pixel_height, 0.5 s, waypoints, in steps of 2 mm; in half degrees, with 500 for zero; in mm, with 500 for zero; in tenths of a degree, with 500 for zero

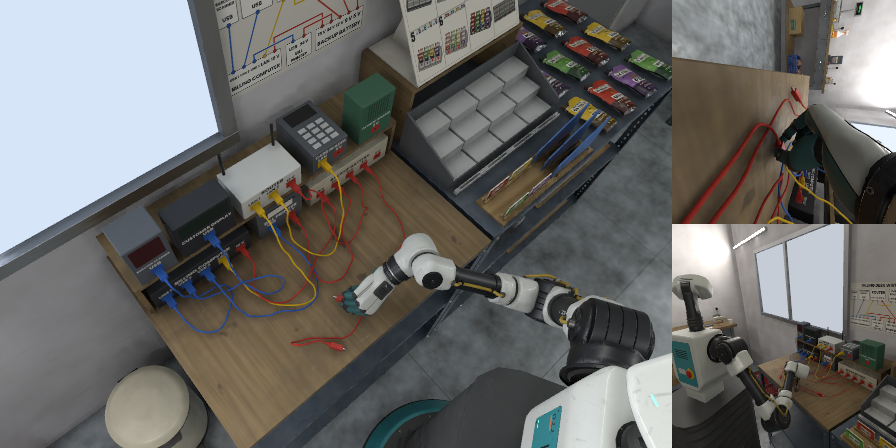R 77 1124 448, -66 71 24, -34 0 -94, 0, tips 15 37 124, 15 59 126, 7 44 73, -10 40 64, -21 39 58. Base. Camera 1967, 4 86 51, 100 -5 0

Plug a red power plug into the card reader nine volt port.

R346298421500500499501t503526489i505473487m500500495r500500496l501500497 B500500500
